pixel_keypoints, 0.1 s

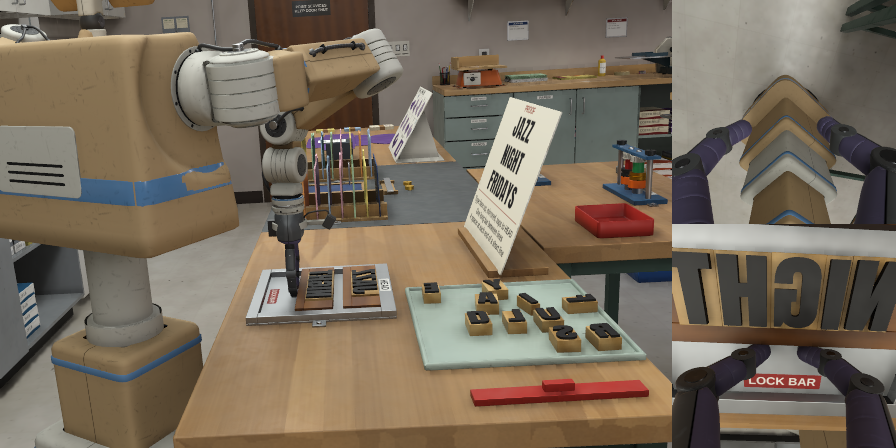R -80 119 1356, 6 97 25, -1 25 -97, 22, tips 0 -20 146, 0 19 146. L -466 -11 1573, 5 97 25, 97 -11 23, 56, tips 0 37 146, 0 -36 147. Base. Camera 467, -6 -97 -25

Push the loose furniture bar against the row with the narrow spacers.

R460501500465586498465596502t500500500i500500500 L284412500310488501272494500t500500500i500500500 B500500500
